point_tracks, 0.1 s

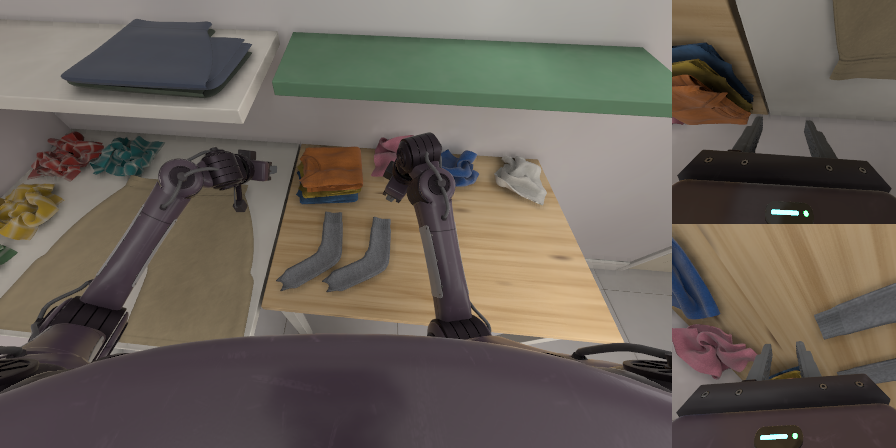R 162 -91 686, 0 23 97, -51 83 -20, 34. L -212 -161 708, 11 -24 96, -99 -14 7, 60. Base. Head 0 58. Camera 621, 0 -53 -85
0: (405.0, 171.7, 0.570)
1: (397.6, 182.7, 0.692)
2: (388.5, 198.4, 0.681)
10: (241.4, 168.2, 0.592)
11: (247.8, 165.3, 0.711)
12: (274.5, 168.6, 0.705)
base: (0.000, 0.000, 0.000)
head: (-0.001, 1.013)

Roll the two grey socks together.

0: (403.2, 174.1, 0.571)
1: (395.3, 185.8, 0.694)
2: (388.0, 202.1, 0.681)
10: (238.2, 178.8, 0.570)
11: (246.9, 173.0, 0.688)
12: (274.1, 177.4, 0.681)
base: (0.000, 0.000, -0.001)
